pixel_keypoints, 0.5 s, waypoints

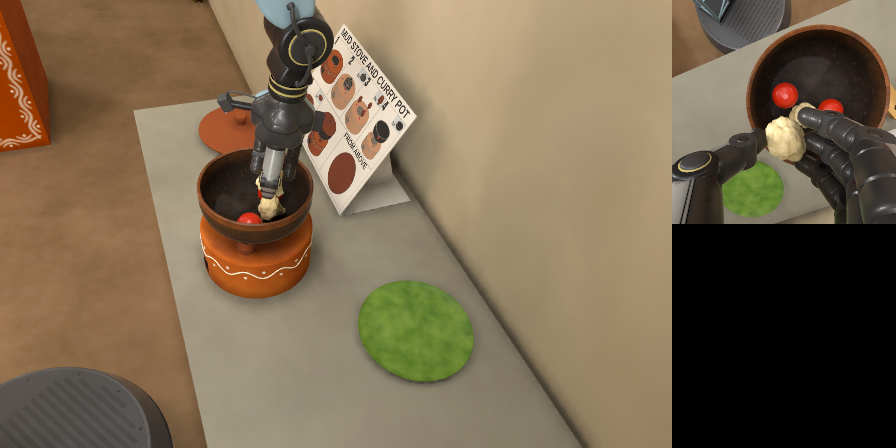R -114 -85 948, -22 66 71, 6 -72 69, 39, tips 0 -30 176, 30 23 177, 0 32 179, -30 24 177. Base. Camera 923, 9 -68 -73

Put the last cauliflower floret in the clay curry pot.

R402326543391415547398392535t500508498i500500500m500489497r500500500 B500500500
